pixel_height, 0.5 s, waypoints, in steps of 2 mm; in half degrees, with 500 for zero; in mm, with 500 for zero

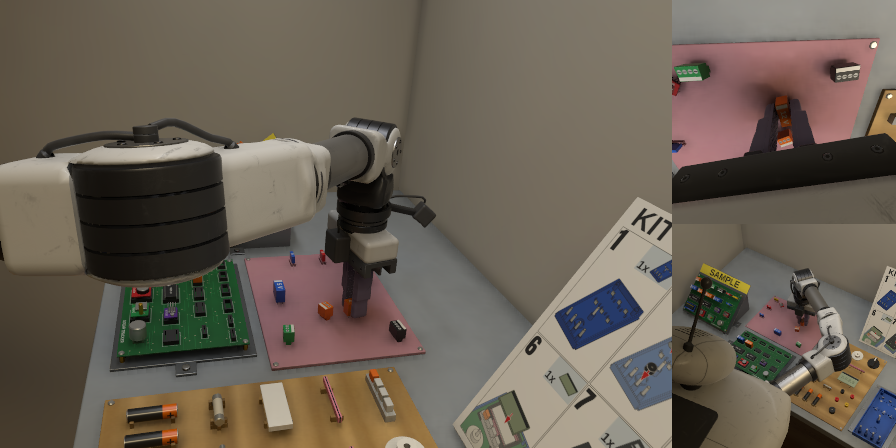R 57 419 665, 0 100 0, 45 0 -89, 16. Camera 1293, 3 41 91, 100 -7 0

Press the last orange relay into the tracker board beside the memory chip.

R345288448500490500484
